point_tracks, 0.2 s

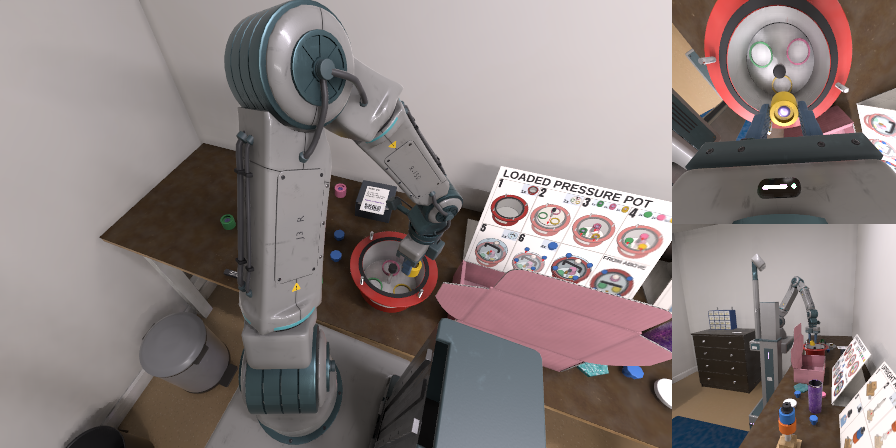R 183 94 701, 1 63 78, 68 -58 46, 40. Base. Head -68 50. Camera 767, -1 -63 -78
0: (422.7, 232.2, 0.607)
1: (404.2, 270.3, 0.687)
2: (418.1, 254.5, 0.715)
base: (0.000, 0.000, 0.000)
head: (-1.186, 0.873)

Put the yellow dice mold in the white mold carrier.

0: (423.7, 236.9, 0.618)
1: (409.8, 268.7, 0.707)
2: (414.8, 263.2, 0.716)
head: (-1.184, 0.873)
